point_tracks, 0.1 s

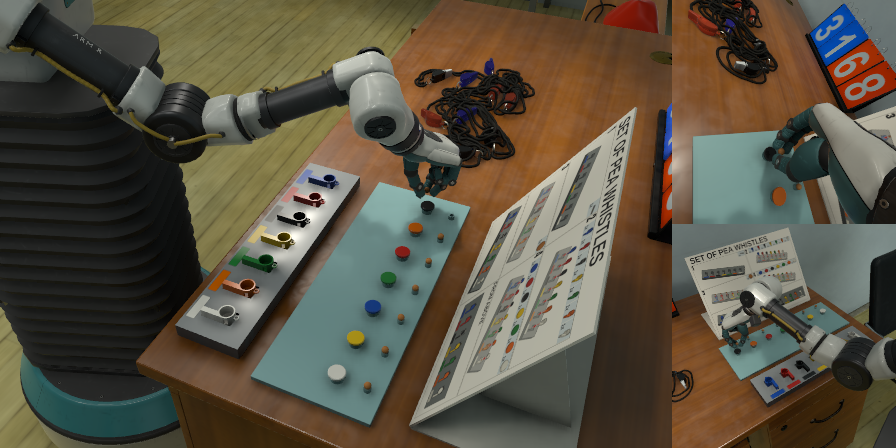R 149 -59 1036, 4 74 67, 88 -34 32, 5, tips 15 37 124, 24 56 125, 7 57 125, -10 41 62, -22 39 57. Camera 701, 0 -75 -66
0: (429.9, 126.4, 0.955)
1: (418.9, 189.9, 1.032)
2: (431.3, 185.2, 1.040)
3: (0.015, 0.037, 0.124)
4: (0.024, 0.056, 0.125)
5: (0.007, 0.057, 0.125)
6: (-0.010, 0.041, 0.062)
7: (-0.022, 0.039, 0.057)

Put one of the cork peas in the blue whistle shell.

0: (397.6, 119.4, 0.968)
1: (388.9, 183.0, 1.044)
2: (399.5, 177.4, 1.054)
3: (0.015, 0.038, 0.124)
5: (0.007, 0.058, 0.125)
7: (-0.021, 0.039, 0.057)
